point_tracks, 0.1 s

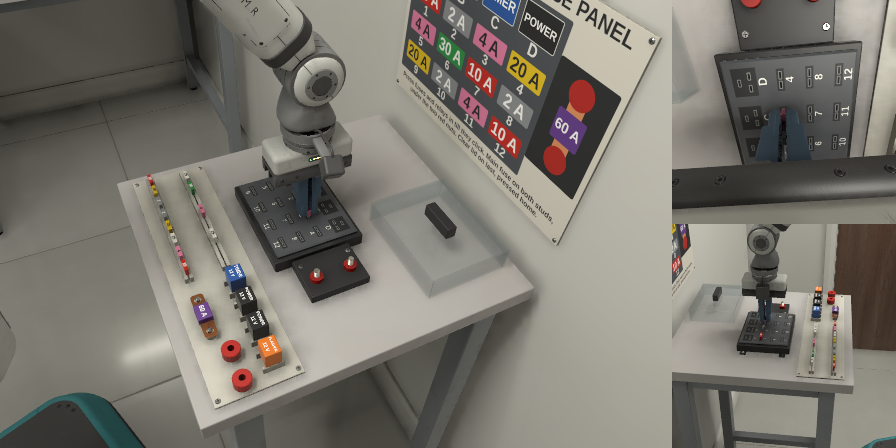R -42 -28 828, -4 68 73, -90 30 -33, 4. Camera 626, 5 -68 -73
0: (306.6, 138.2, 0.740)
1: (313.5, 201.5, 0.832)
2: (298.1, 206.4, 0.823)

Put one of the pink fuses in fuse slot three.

0: (306.6, 141.9, 0.745)
1: (312.2, 204.9, 0.835)
2: (299.4, 209.0, 0.829)
